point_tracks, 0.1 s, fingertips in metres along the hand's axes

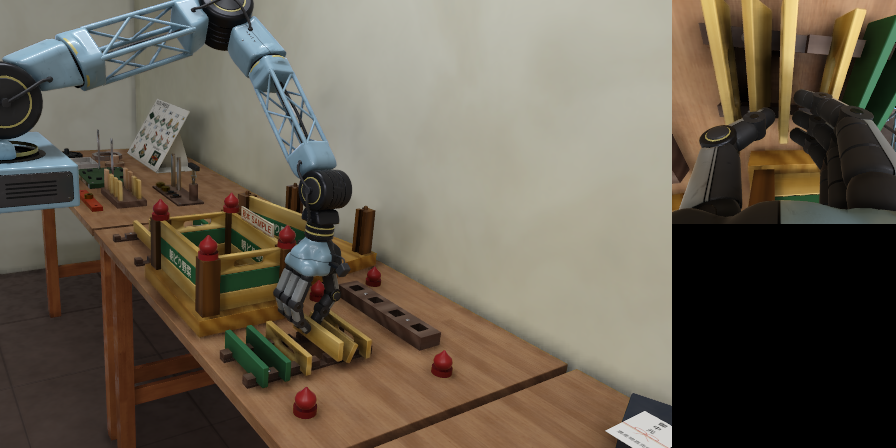R -61 197 1319, -14 96 25, -80 3 -59, 23, tips 0 -24 176, 30 21 178, 0 22 178, -30 21 178. Base. Camera 648, 7 -95 -30
0: (314.0, 262.2, 1.290)
1: (314.8, 314.2, 1.332)
2: (298.0, 316.6, 1.307)
3 thumb: (0.000, -0.024, 0.176)
4 index: (0.030, 0.021, 0.178)
5 middle: (0.000, 0.022, 0.178)
6 ring: (-0.030, 0.021, 0.178)
base: (0.000, 0.000, 0.000)

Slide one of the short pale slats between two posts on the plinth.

0: (323.8, 268.3, 1.262)
1: (324.8, 321.1, 1.305)
2: (306.5, 323.9, 1.278)
3 thumb: (0.000, -0.027, 0.177)
6 ring: (-0.030, 0.020, 0.177)
